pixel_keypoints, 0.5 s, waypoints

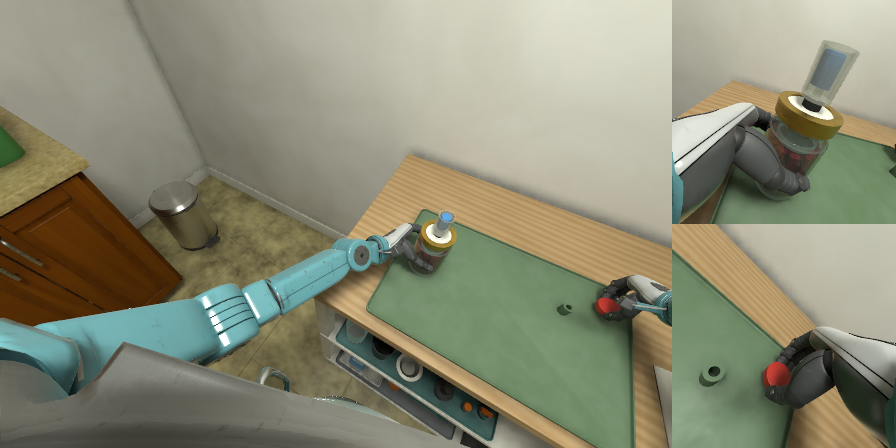R 614 185 617, 1 61 79, 56 -66 51, 34, tips 16 23 124, 24 72 125, 5 72 125. L 229 69 680, 84 47 26, -25 77 -59, 73, tips 15 -3 124, 21 -90 126, 4 -92 125. Base. Camera 642, 0 -61 -79

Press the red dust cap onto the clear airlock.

R762511416718573435719550426t503531490i498483495m500484494 L553506500590560506592521494t502477499i499515500m500506500 B500500500
